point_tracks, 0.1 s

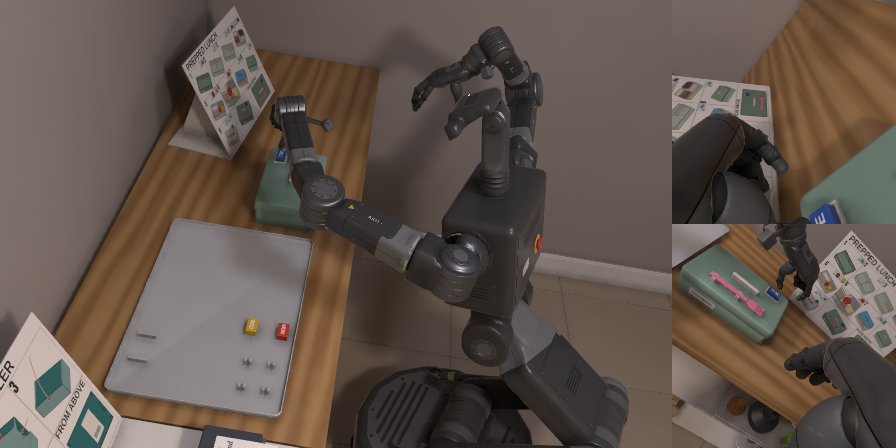R 265 -297 2089, -12 77 63, -99 -16 1, 96, tips 15 -12 123, 21 106 124, 4 106 125, -13 107 122, -28 104 102. L -142 -233 2180, -31 61 73, -13 74 -67, 27, tips 15 -18 124, 15 -76 125, 6 -44 74, -10 -40 66, -22 -39 59. Base. Camera 1321, 12 -77 -62
0: (446.8, 67.5, 2.014)
1: (459.2, 112.4, 2.088)
2: (415.1, 105.1, 2.090)
3: (0.015, -0.012, 0.123)
4: (0.021, 0.106, 0.124)
5: (0.004, 0.106, 0.125)
6: (-0.013, 0.107, 0.122)
7: (-0.028, 0.104, 0.102)
10: (294.4, 105.4, 2.092)
11: (280.9, 142.9, 2.165)
12: (283.9, 131.3, 2.196)
13: (0.015, -0.018, 0.124)
14: (0.015, -0.076, 0.125)
15: (0.006, -0.044, 0.074)
16: (-0.010, -0.040, 0.066)
17: (-0.022, -0.039, 0.059)
base: (0.000, 0.000, 0.000)

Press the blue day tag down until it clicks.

0: (446.9, 67.6, 2.014)
1: (459.3, 112.4, 2.088)
2: (415.2, 105.2, 2.089)
10: (299.0, 102.9, 2.071)
11: (284.9, 142.1, 2.140)
12: (288.5, 128.0, 2.178)
13: (0.015, -0.009, 0.124)
14: (0.015, -0.085, 0.125)
16: (-0.010, -0.040, 0.065)
